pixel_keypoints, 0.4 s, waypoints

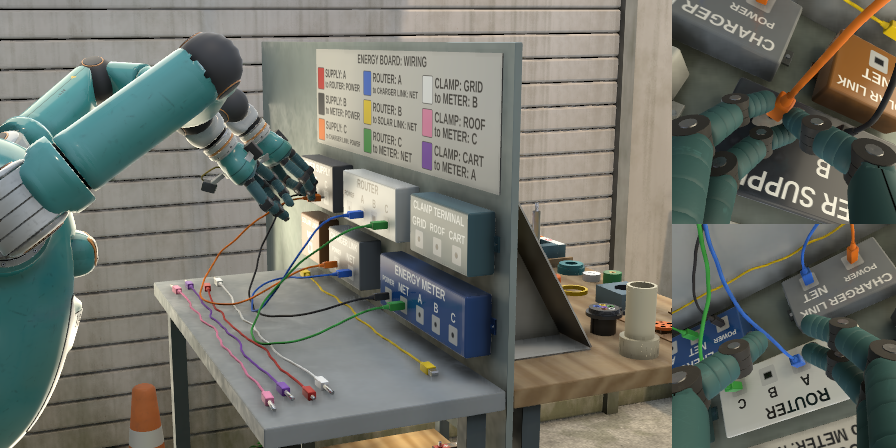R -97 -29 1713, 64 67 37, -5 -44 89, 24, tips 0 -21 146, 12 20 147, -12 21 147. L -56 -66 1917, 64 70 33, -56 12 82, 0, tips 0 8 144, 12 -14 147, -12 3 144. Base. Camera 510, -1 -98 -19

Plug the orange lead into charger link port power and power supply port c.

R400405500445484499445466501t500500500i500500500m500500500 L438386502474451501479449501t500487493i500516494m500507496 B500500500
